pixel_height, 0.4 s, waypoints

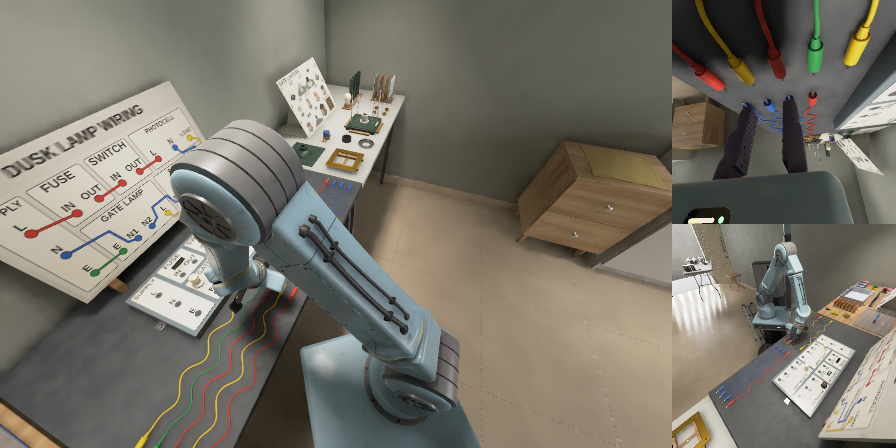R -189 620 331, 17 89 43, -94 1 35, 27. Base. Camera 677, 0 76 65, 100 0 0

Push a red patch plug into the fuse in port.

R266278043502502499500 B500500500
